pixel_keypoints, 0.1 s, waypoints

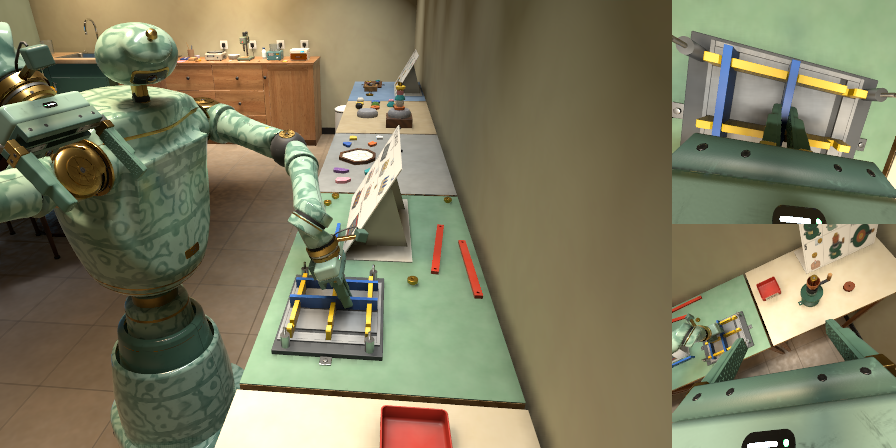R -295 -53 584, 65 75 12, -32 41 -85, 110. L 25 168 1022, 37 85 38, -10 44 -89, 9. Base. Camera 652, -2 -89 -45

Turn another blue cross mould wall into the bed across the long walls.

R200327500 L490550503510619507511611499 B500500500
